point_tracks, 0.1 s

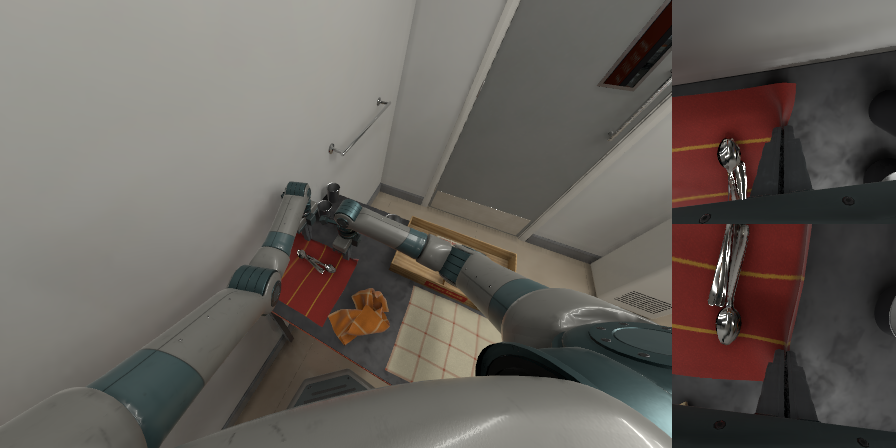R 43 125 880, 2 60 80, 49 -71 51, 2. L -117 54 937, 3 60 80, 49 -71 51, 2. Base. Head -12 50. Camera 1590, 0 -64 -77
0: (346.6, 238.1, 0.783)
1: (344.7, 256.9, 0.874)
2: (347.3, 252.6, 0.885)
10: (303.0, 218.2, 0.841)
11: (308.5, 234.0, 0.943)
12: (305.6, 237.9, 0.932)
base: (0.000, 0.000, 0.000)
head: (-0.209, 0.877)

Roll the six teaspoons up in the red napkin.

0: (344.5, 238.1, 0.762)
1: (344.0, 255.8, 0.857)
2: (346.4, 251.6, 0.867)
10: (300.2, 217.7, 0.820)
11: (306.9, 232.7, 0.924)
12: (304.2, 236.4, 0.915)
